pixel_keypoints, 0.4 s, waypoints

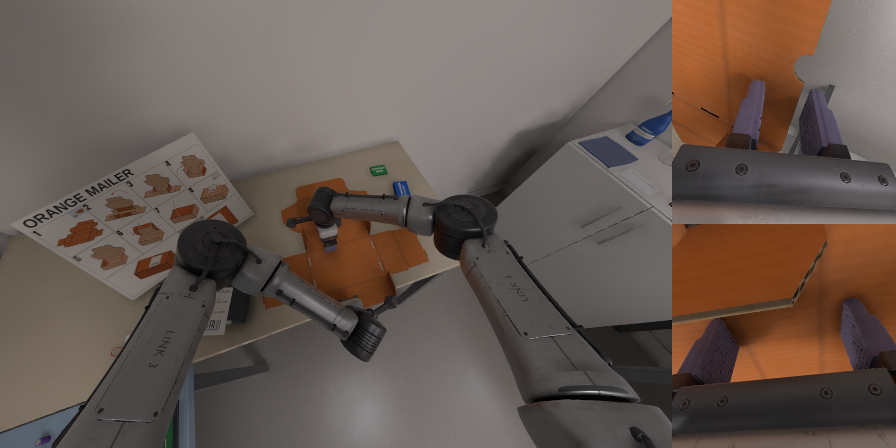R -33 35 747, 0 50 87, -28 -83 48, 94. L 34 241 627, -12 10 99, 25 97 -7, 34. Base. Head -9 60. Camera 680, 0 -50 -87

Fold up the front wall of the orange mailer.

R487488507494536510486496503 L518642511513635509508607509 B500500500
